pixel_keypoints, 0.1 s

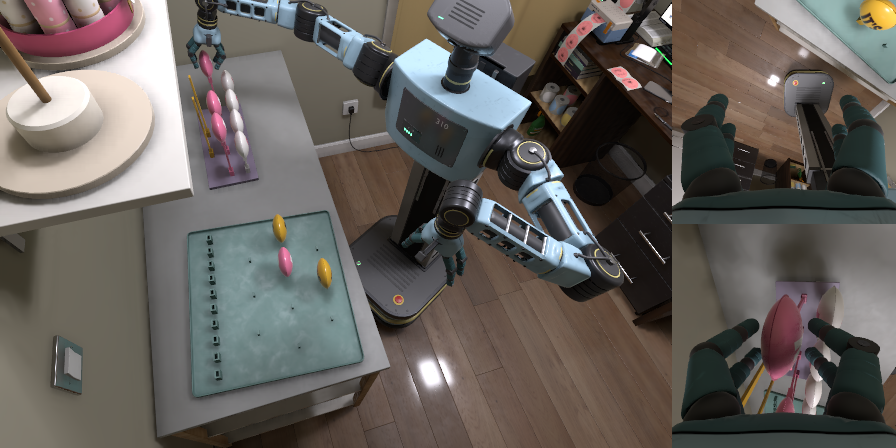R -435 -543 1370, -28 56 78, 92 -9 39, 50, tips 19 -33 131, 19 33 131, -19 33 131, -19 -33 131. L 222 76 940, -3 51 86, -70 -63 35, 112, tips 19 66 131, 19 -66 131, -19 -66 131, -19 66 131. Base. Camera 1157, 3 -52 -86

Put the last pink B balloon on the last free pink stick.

R371207500358256498383258501t500500500i500500500m500500500r500500500 L609509500573521500618576500 B500500500
